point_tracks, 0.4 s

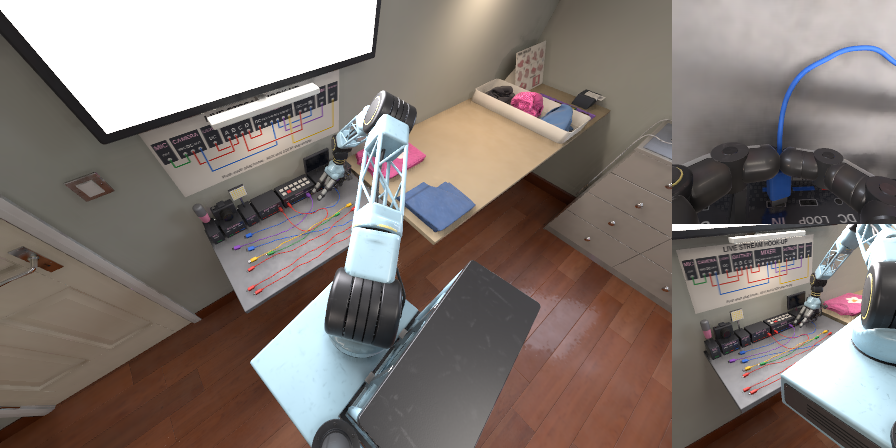R -12 -196 1336, -14 62 77, -77 43 -48, 0, tips 0 -15 157, 30 123 158, 0 6 160, -30 114 166. Base. Camera 994, 0 -59 -81
0: (336.0, 169.7, 1.244)
1: (334.3, 186.4, 1.341)
2: (331.4, 187.7, 1.331)
3: (0.000, -0.015, 0.157)
4: (0.030, 0.123, 0.158)
5: (0.000, 0.006, 0.160)
6: (-0.030, 0.114, 0.166)
base: (0.000, 0.000, 0.000)

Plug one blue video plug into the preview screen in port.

0: (336.8, 170.4, 1.240)
1: (335.0, 187.1, 1.337)
2: (332.2, 188.4, 1.327)
3: (0.000, -0.009, 0.153)
4: (0.030, 0.125, 0.156)
5: (0.000, -0.004, 0.154)
6: (-0.030, 0.120, 0.161)
